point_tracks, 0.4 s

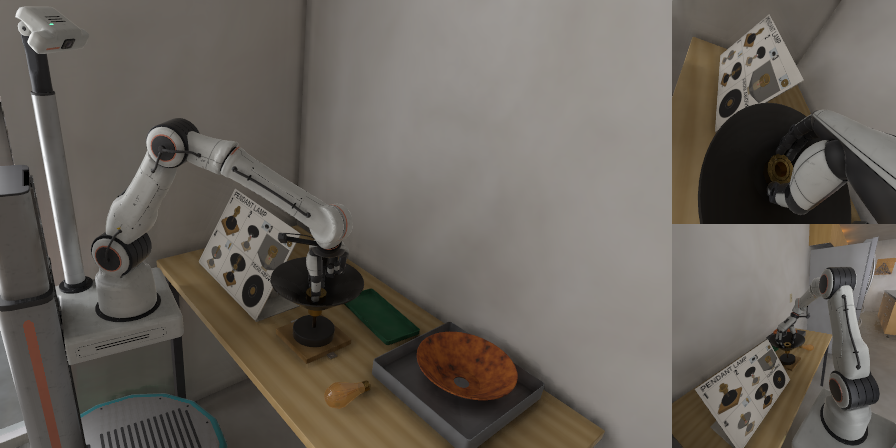R -56 184 1352, -9 92 37, 1 -37 93, 48, tips 21 30 176, 34 99 178, 9 101 178, -14 57 86, -30 57 77. Camera 905, 8 -91 -42
0: (318.4, 250.2, 1.307)
1: (314.5, 295.2, 1.320)
2: (315.6, 283.0, 1.383)
3: (0.021, 0.030, 0.176)
4: (0.034, 0.099, 0.178)
5: (0.009, 0.101, 0.178)
6: (-0.014, 0.057, 0.086)
7: (-0.030, 0.057, 0.077)

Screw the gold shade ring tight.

0: (319.5, 250.3, 1.306)
1: (308.1, 291.6, 1.333)
2: (321.7, 285.9, 1.371)
3: (0.023, 0.056, 0.171)
4: (0.032, 0.086, 0.175)
5: (0.009, 0.088, 0.174)
6: (-0.015, 0.059, 0.080)
7: (-0.030, 0.059, 0.073)
